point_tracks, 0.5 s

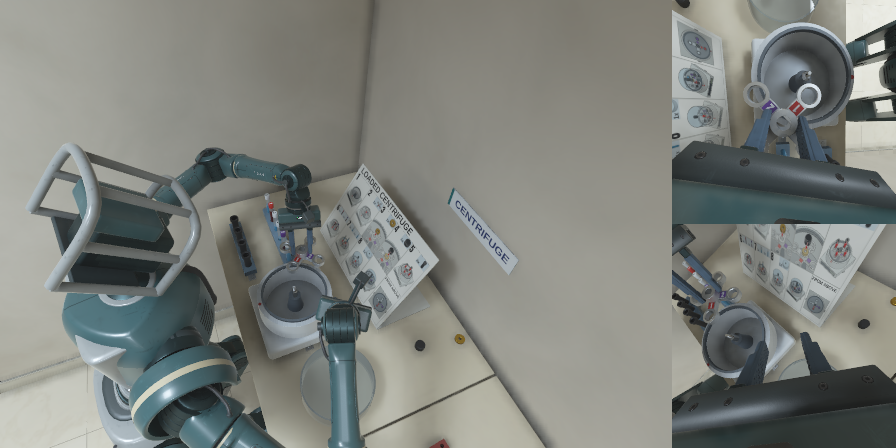R 24 192 908, 7 3 100, 97 23 -7, 46. L -96 70 1072, 3 90 43, -99 9 -13, 35. Base. Camera 1050, 3 -67 -75
0: (342.5, 314.5, 0.788)
1: (331.5, 300.7, 0.910)
2: (358.5, 307.5, 0.906)
10: (297.7, 208.6, 1.021)
11: (290.8, 249.2, 1.068)
12: (310.5, 247.2, 1.075)
base: (0.000, 0.000, 0.000)

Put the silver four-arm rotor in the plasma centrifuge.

0: (342.5, 314.6, 0.788)
1: (331.4, 300.7, 0.910)
2: (358.5, 307.6, 0.905)
10: (300.8, 219.1, 0.990)
11: (293.8, 258.3, 1.042)
12: (300.9, 259.7, 1.040)
